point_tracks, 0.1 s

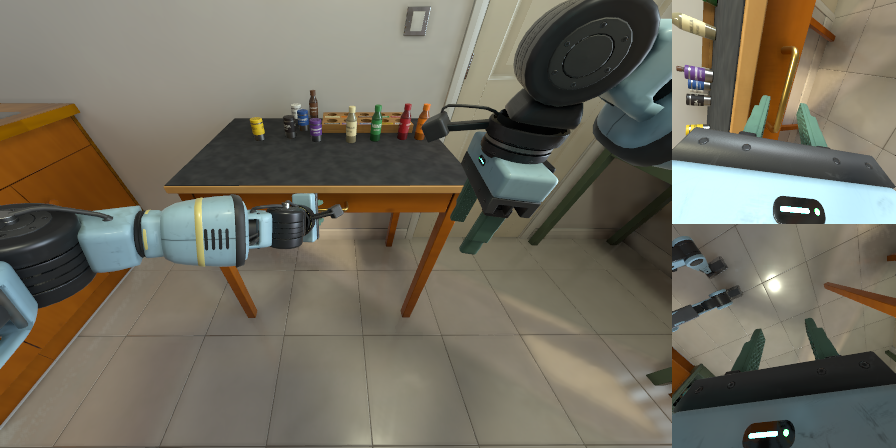R 190 7 330, -3 73 69, 17 -67 72, 57. L -48 -35 624, 23 -19 95, 3 98 19, 39. Base. Head 0 42. Camera 1191, 0 -74 -67
0: (510.0, 150.6, 0.248)
1: (470.6, 247.4, 0.302)
2: (457.9, 211.1, 0.358)
10: (301.6, 217.9, 0.510)
11: (318.3, 220.9, 0.629)
12: (317.4, 200.0, 0.618)
base: (0.000, 0.000, 0.000)
head: (0.003, 0.733)

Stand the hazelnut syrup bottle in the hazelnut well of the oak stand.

0: (514.2, 149.0, 0.246)
1: (468.5, 244.8, 0.304)
2: (462.0, 209.3, 0.357)
10: (298.4, 216.3, 0.486)
11: (315.4, 221.1, 0.607)
12: (312.1, 199.5, 0.599)
